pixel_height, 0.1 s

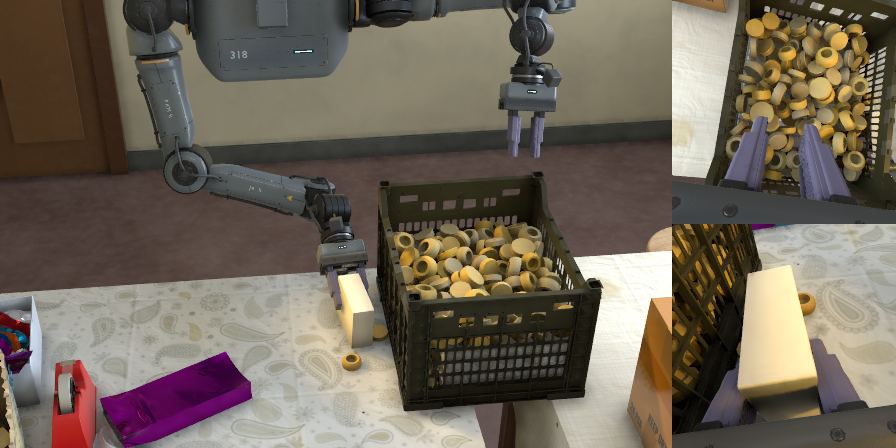R 18 1229 1539, 19 46 -87, -97 -3 -23, 46. L 337 910 1575, -6 88 -46, -99 -10 -7, 30. Camera 1284, -1 56 83, 100 1 0

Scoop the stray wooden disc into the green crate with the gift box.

R351299054501500500490 L523149375
